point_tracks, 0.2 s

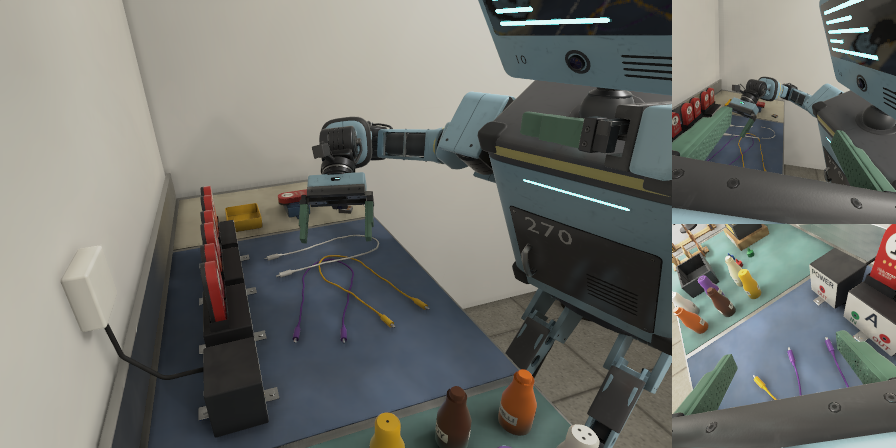R -1 20 745, -3 89 -45, -99 4 15, 110. L 240 -99 384, -28 -35 89, 96 -13 25, 110. Base. Camera 527, -5 -90 -44
0: (336.7, 178.9, 0.798)
1: (369.8, 232.4, 0.735)
2: (300.4, 234.9, 0.755)
10: (732.8, 139.7, 0.277)
11: (638.5, 115.2, 0.400)
12: (529.2, 123.9, 0.368)
base: (0.000, 0.000, 0.000)

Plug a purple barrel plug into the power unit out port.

0: (335.5, 191.0, 0.803)
1: (369.1, 245.6, 0.744)
2: (300.1, 247.7, 0.759)
10: (733.4, 138.1, 0.276)
11: (639.0, 114.1, 0.400)
12: (529.6, 122.6, 0.367)
